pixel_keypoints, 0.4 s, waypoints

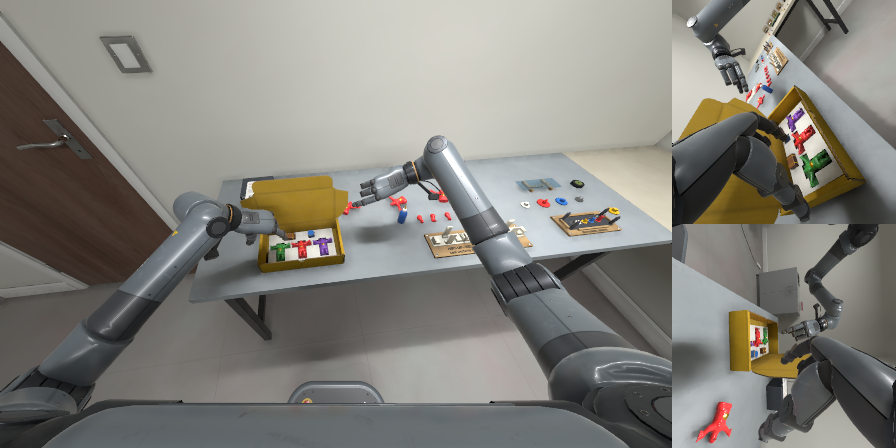R 96 -91 705, -53 7 85, -76 41 -50, 60, tips 17 -5 123, 28 97 125, 6 44 75, -13 40 66. L -201 40 660, -7 39 92, -96 22 -17, 60, tips 17 7 123, 28 -96 126, 6 -43 75, -13 -40 67. Base. Head 0 50. Camera 645, 0 -64 -77

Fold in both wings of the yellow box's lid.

R546441472525450467513458485t500519500i498481500m500500500r500501499 L368496393389508440409507406t500490500i498518500m500500499r500500500 B500500501
